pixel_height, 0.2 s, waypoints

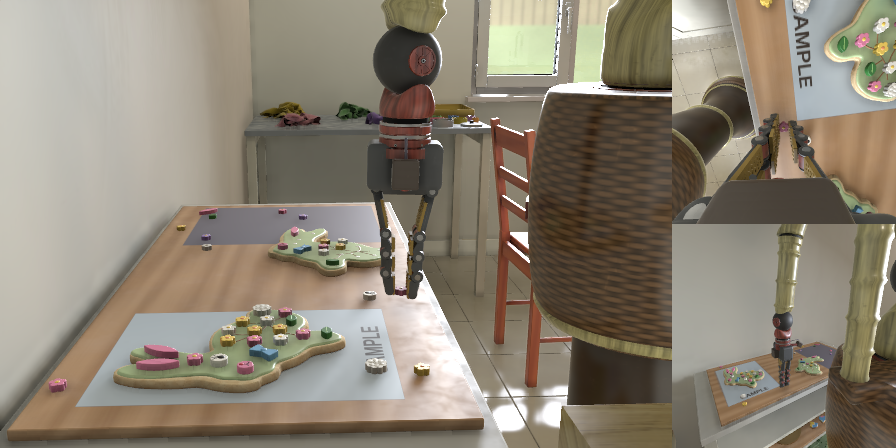R 82 299 859, -1 100 0, -100 -1 5, 14. Base. Camera 353, 0 25 97, 100 1 0

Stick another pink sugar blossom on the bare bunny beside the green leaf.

R391265064500496500495 B500500500
